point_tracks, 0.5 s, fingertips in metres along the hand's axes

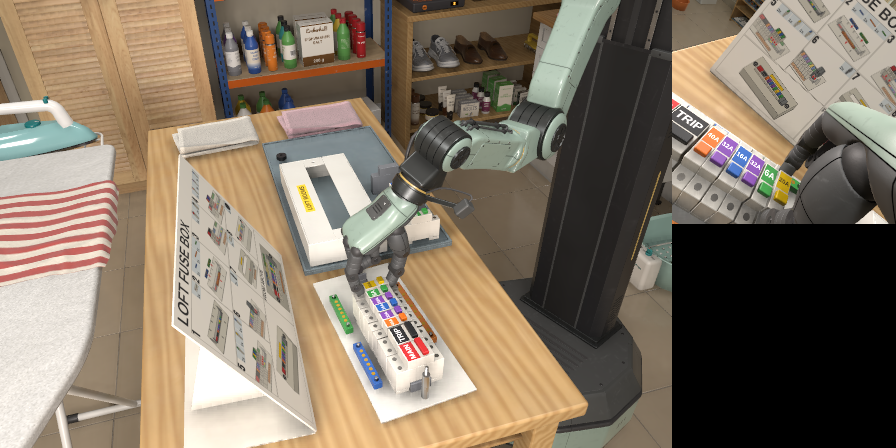R 67 100 974, 5 81 59, -95 23 -23, 22, tips 19 27 148, 20 84 150, 8 54 75, -14 51 68. Base. Camera 735, -5 -81 -59
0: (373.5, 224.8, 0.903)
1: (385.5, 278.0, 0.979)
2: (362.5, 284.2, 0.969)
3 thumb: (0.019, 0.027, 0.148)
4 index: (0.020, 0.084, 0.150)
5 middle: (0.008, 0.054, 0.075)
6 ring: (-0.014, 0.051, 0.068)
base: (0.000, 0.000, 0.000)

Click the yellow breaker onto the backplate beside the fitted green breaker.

0: (373.3, 228.0, 0.908)
1: (381.6, 281.4, 0.982)
2: (367.0, 285.4, 0.976)
3 thumb: (0.024, 0.061, 0.138)
4 index: (0.026, 0.051, 0.139)
5 middle: (0.008, 0.054, 0.076)
6 ring: (-0.013, 0.051, 0.068)
